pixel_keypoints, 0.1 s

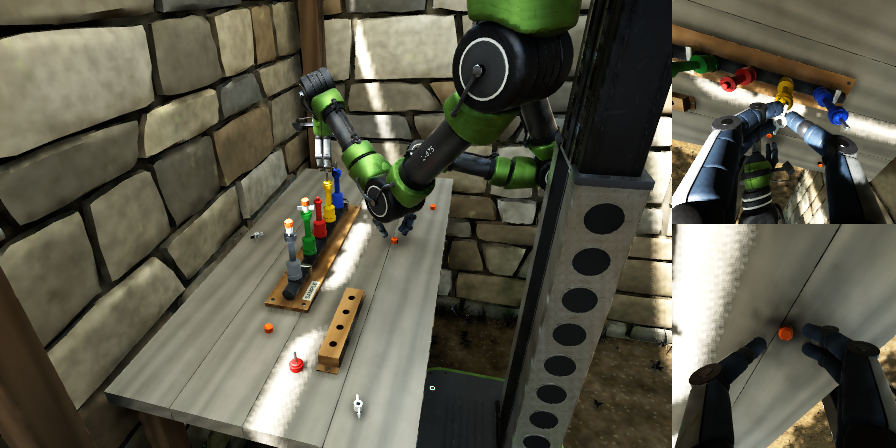R 168 19 1235, 5 87 49, 95 -20 25, 38, tips 0 -28 145, 12 27 147, -12 27 146. L -28 -167 1206, 4 89 46, 12 -46 88, 4, tips 0 10 145, 12 -9 147, -12 -15 146. Base. Camera 1476, -5 -87 -50

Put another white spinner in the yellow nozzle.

R557461508549519509565514507t500502500i500497500m500497500 L487352506490414503488416509t500492497i500505498m500508498 B500500500
